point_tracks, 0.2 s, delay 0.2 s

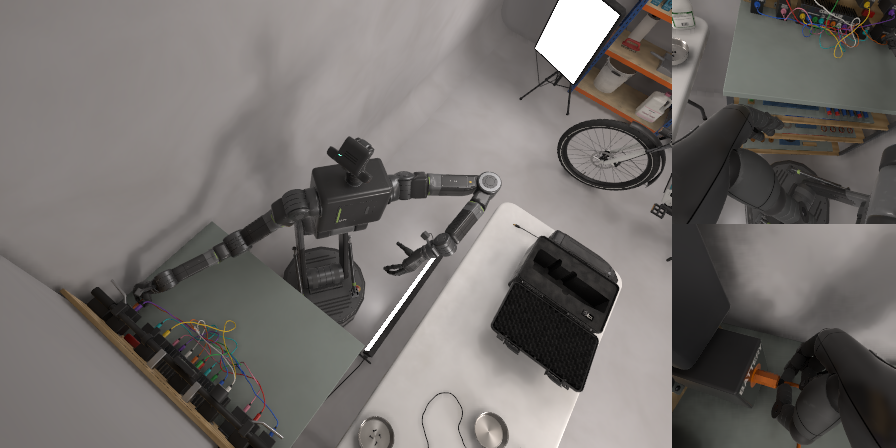R -803 329 1643, -33 83 44, -79 -50 36, 0, tips 18 39 105, 19 52 107, 7 45 63, -10 43 56, -22 42 51. L 233 133 1640, -65 -15 74, 46 -86 23, 96, tips 15 12 123, 21 -106 124, 4 -106 125, -13 -107 122, -28 -104 102. Base. Camera 1720, 13 -47 -87
0: (143.1, 280.6, 1.590)
1: (141.1, 304.5, 1.639)
2: (138.2, 301.7, 1.646)
3: (0.018, 0.039, 0.105)
4: (0.019, 0.052, 0.107)
5: (0.007, 0.045, 0.063)
6: (-0.010, 0.043, 0.056)
7: (-0.022, 0.042, 0.051)
10: (415.3, 261.9, 1.550)
11: (397.9, 243.2, 1.653)
12: (385.8, 268.0, 1.626)
13: (0.015, 0.012, 0.123)
14: (0.021, -0.106, 0.124)
15: (0.004, -0.106, 0.125)
16: (-0.013, -0.107, 0.122)
17: (-0.028, -0.104, 0.102)
base: (0.000, 0.000, 0.000)

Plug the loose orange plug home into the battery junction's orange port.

0: (143.1, 280.4, 1.589)
1: (141.0, 304.5, 1.637)
2: (137.9, 301.7, 1.644)
3: (0.019, 0.049, 0.100)
4: (0.022, 0.041, 0.101)
6: (-0.011, 0.043, 0.056)
7: (-0.021, 0.041, 0.052)
10: (414.8, 262.6, 1.549)
11: (397.3, 243.8, 1.652)
12: (385.3, 268.6, 1.625)
base: (0.000, 0.000, 0.002)
